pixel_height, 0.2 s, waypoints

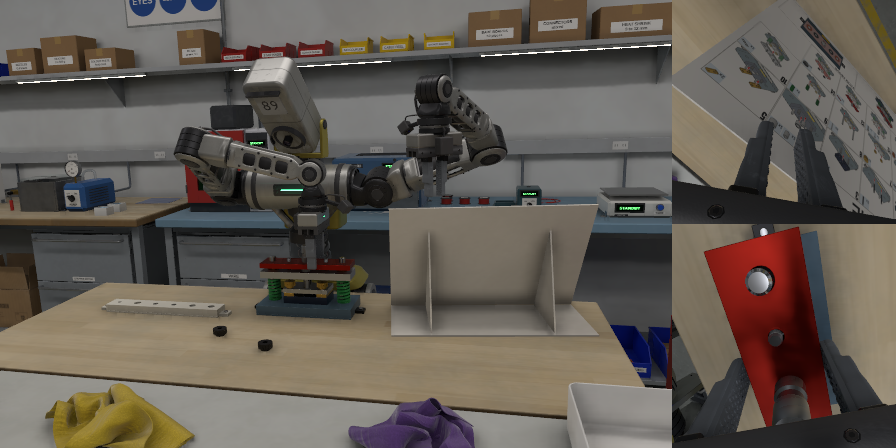R -61 344 1335, 0 100 0, -23 0 -97, 59. L 203 171 1220, 0 100 0, 90 0 44, 19. Base. Camera 467, -1 19 98, 100 4 0

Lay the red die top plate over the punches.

R315259123500500500510 L434189296 B500500500
